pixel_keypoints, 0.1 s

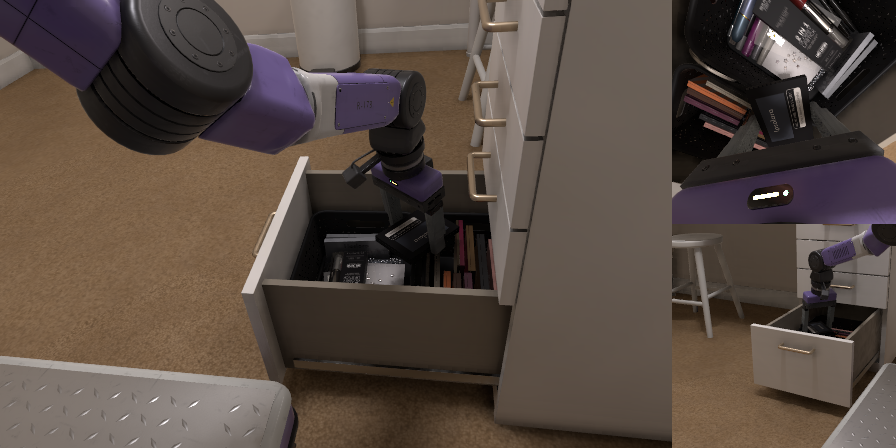R 135 13 821, 24 69 69, -62 -44 65, 84. Camera 731, -11 -78 -62

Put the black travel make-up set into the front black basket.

R559423488593521494547486487
